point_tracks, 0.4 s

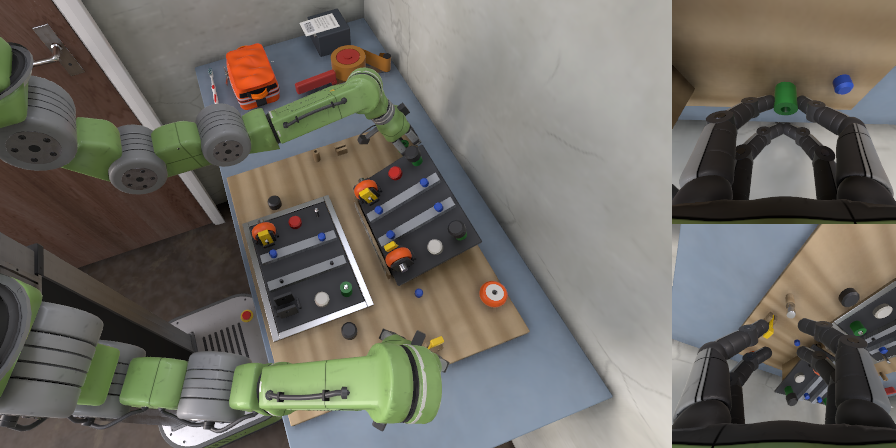R 126 228 663, 22 22 95, -87 -39 30, 32, tips 19 -24 146, 18 24 147, -18 23 146, -18 -23 147. L 194 -219 1031, 54 26 80, -33 -81 49, 20, tips 18 19 146, 18 -16 145, -18 -5 146, -18 5 146. Base. Camera 856, -8 -49 -87
0: (405.2, 366.0, 0.549)
1: (423.1, 364.4, 0.656)
2: (395.0, 349.6, 0.671)
3: (0.019, -0.024, 0.146)
4: (0.018, 0.024, 0.147)
5: (-0.018, 0.023, 0.146)
6: (-0.018, -0.023, 0.147)
10: (388.4, 119.0, 0.935)
11: (404.9, 135.0, 1.041)
12: (411.3, 145.6, 1.022)
13: (0.018, 0.019, 0.146)
14: (0.018, -0.016, 0.145)
15: (-0.018, -0.005, 0.146)
16: (-0.018, 0.005, 0.146)
base: (0.000, 0.000, 0.000)

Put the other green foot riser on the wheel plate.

0: (405.2, 366.0, 0.549)
1: (423.2, 364.4, 0.656)
2: (394.9, 349.5, 0.671)
3: (0.019, -0.024, 0.147)
4: (0.018, 0.023, 0.147)
10: (388.4, 117.7, 0.932)
11: (406.2, 136.0, 1.034)
12: (410.1, 142.5, 1.022)
13: (0.018, 0.004, 0.140)
14: (0.018, 0.004, 0.136)
15: (-0.018, 0.019, 0.133)
16: (-0.018, -0.020, 0.132)
